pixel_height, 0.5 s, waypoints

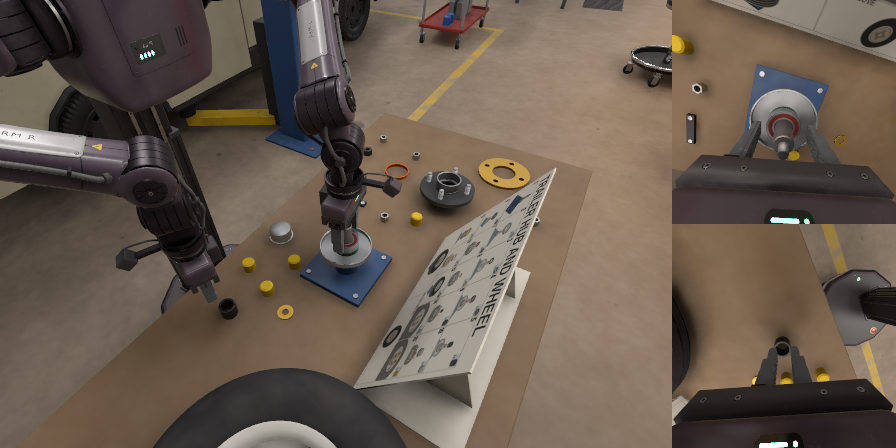R -260 575 407, 1 100 1, -55 0 84, 19. L 0 553 520, 0 100 0, -39 0 -92, 64. Base. Camera 664, -3 71 71, 100 4 0

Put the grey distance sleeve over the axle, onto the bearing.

R220293070500500500537 L354187195500500500500 B500500500
